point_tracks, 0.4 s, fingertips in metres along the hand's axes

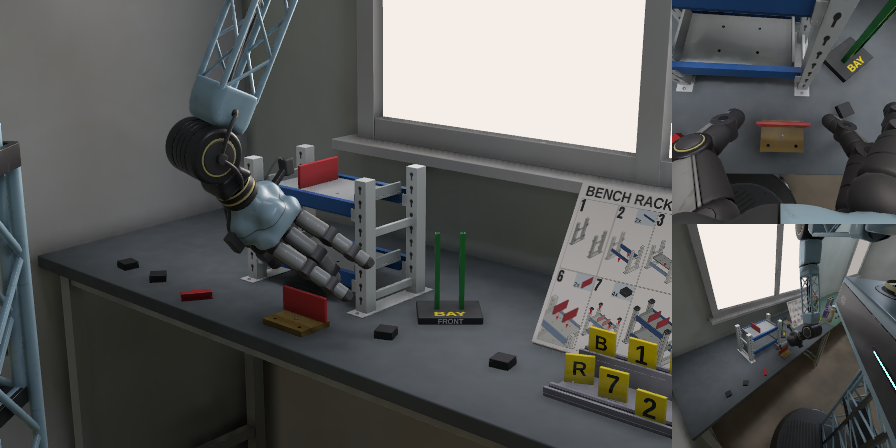R -55 66 1643, 47 61 64, 71 17 -68, 107, tips 0 -66 176, 30 125 156, 0 64 178, -30 125 157. Camera 604, -1 -96 -27
0: (260.5, 218.2, 1.565)
1: (272.5, 257.3, 1.686)
2: (328.9, 273.4, 1.599)
3 thumb: (0.000, -0.066, 0.176)
4 index: (0.030, 0.125, 0.156)
5 middle: (0.000, 0.064, 0.178)
6 ring: (-0.030, 0.125, 0.157)

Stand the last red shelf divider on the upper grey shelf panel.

0: (260.8, 226.1, 1.568)
1: (272.7, 264.7, 1.688)
2: (329.2, 281.1, 1.601)
